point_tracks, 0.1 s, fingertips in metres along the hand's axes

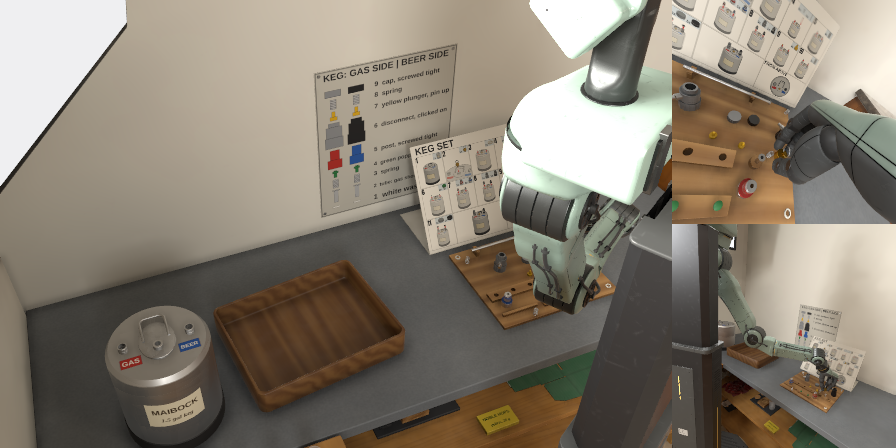R 628 75 1877, 4 77 64, 1 -64 77, 12, tips 20 41 148, 31 72 150, 8 73 150, -14 51 68. Base. Camera 2115, -3 -77 -64
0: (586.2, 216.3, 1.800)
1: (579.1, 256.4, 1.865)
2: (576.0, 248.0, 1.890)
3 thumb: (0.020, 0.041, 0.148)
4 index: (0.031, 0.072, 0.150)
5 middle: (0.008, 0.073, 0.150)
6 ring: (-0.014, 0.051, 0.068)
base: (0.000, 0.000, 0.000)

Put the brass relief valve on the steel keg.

0: (571.7, 217.8, 1.780)
1: (564.6, 256.8, 1.848)
2: (562.0, 251.5, 1.864)
3 thumb: (0.020, 0.054, 0.145)
4 index: (0.030, 0.066, 0.148)
5 middle: (0.007, 0.066, 0.147)
